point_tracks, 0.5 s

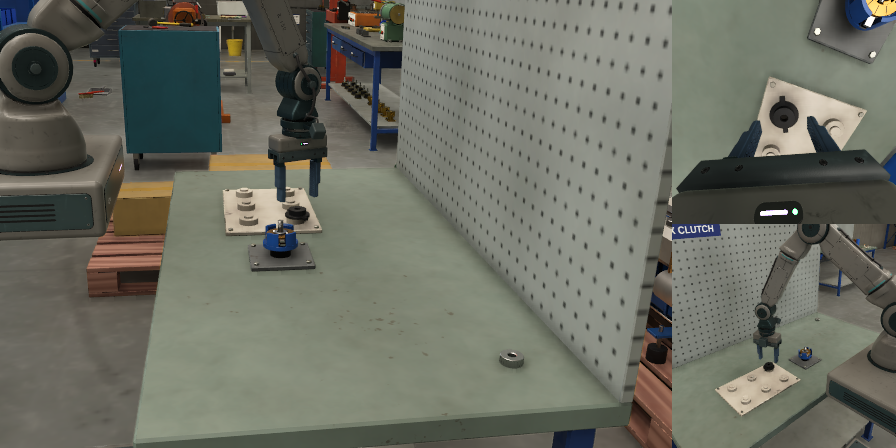R -78 -63 1489, -2 95 32, -84 16 -52, 65. Base. Camera 498, 2 -95 -33
0: (297.1, 133.7, 1.450)
1: (314.6, 189.2, 1.511)
2: (278.2, 194.9, 1.467)
base: (0.000, 0.000, 0.000)

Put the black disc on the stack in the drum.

0: (296.9, 151.1, 1.461)
1: (314.3, 205.2, 1.523)
2: (278.3, 211.7, 1.478)
